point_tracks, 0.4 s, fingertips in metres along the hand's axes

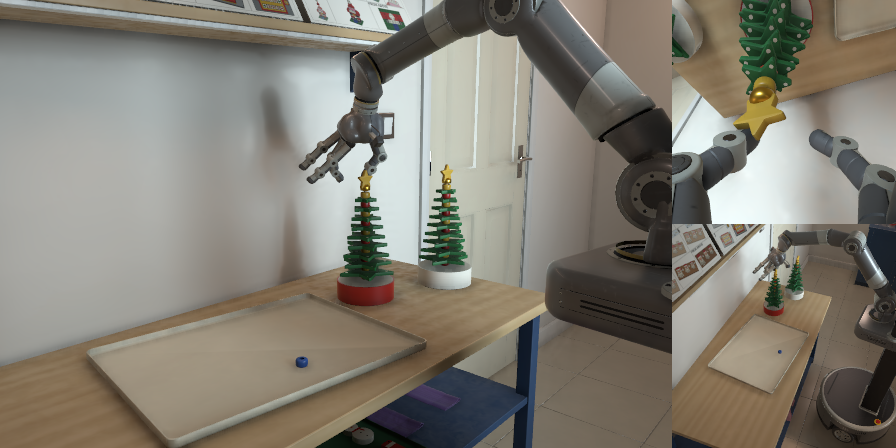R 44 -129 1438, -14 81 57, -93 9 -35, 48, tips 0 -36 175, 30 123 159, 0 35 178, -30 124 157. Base. Camera 482, -1 -98 -20
0: (360.0, 129.8, 1.370)
1: (364.6, 171.7, 1.450)
2: (340.0, 173.2, 1.426)
3 thumb: (0.000, -0.036, 0.175)
4 index: (0.030, 0.123, 0.159)
5 middle: (0.000, 0.035, 0.178)
6 ring: (-0.030, 0.124, 0.157)
base: (0.000, 0.000, 0.000)

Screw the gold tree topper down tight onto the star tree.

0: (369.7, 130.3, 1.341)
1: (374.4, 173.0, 1.421)
2: (348.3, 174.5, 1.397)
3 thumb: (0.000, -0.039, 0.176)
4 index: (0.030, 0.126, 0.156)
6 ring: (-0.030, 0.124, 0.158)
